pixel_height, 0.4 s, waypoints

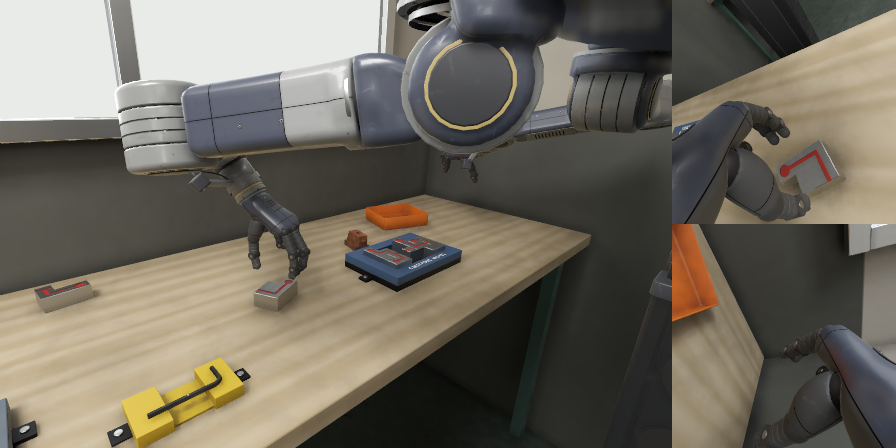R 388 211 1146, 31 76 57, -68 -23 69, 86, tips 15 -5 125, 23 94 128, 6 98 125, -10 40 66, -22 39 59. L -109 304 644, 0 100 0, -93 0 38, 66, tips 15 -6 124, 24 -88 125, 6 -88 125, -10 -40 66, -22 -39 60. Base. Camera 377, 1 32 95, 100 -2 0

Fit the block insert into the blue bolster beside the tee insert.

R459172166500500500501t500500500i500504498m500500500r500500500l500500499 L275276050500500500495t500496500i500504500m500504500r500500500l500500500 B500500500
